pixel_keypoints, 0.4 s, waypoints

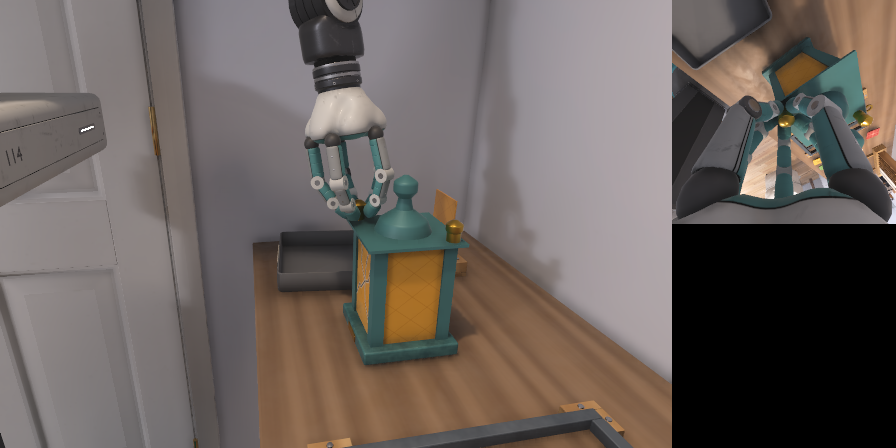R 28 -24 566, 16 96 22, 23 18 -96, 18, tips 0 -15 147, 17 -6 148, 12 16 147, -10 14 148, -13 -5 147. Base. Camera 342, 1 -94 -34

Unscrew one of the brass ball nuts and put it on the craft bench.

R506334500514472481526472520t500508496i486505493m492489494r508488492l512504493
